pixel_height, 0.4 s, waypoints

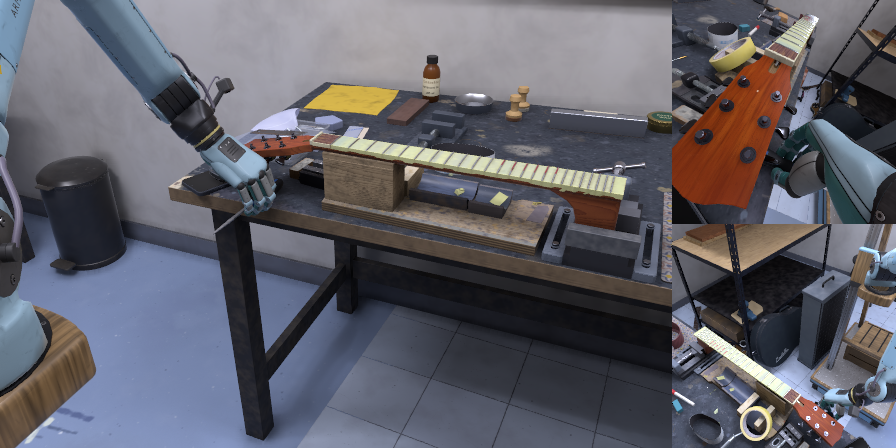R -165 527 1010, 7 96 28, 87 8 -49, 16, tips 16 33 123, 21 62 125, 4 64 125, -12 60 122, -28 62 110. Camera 542, -2 50 86, 100 3 0

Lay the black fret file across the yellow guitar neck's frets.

R252195025500500500485t503527488i499482494m501489496r500498500l500498500
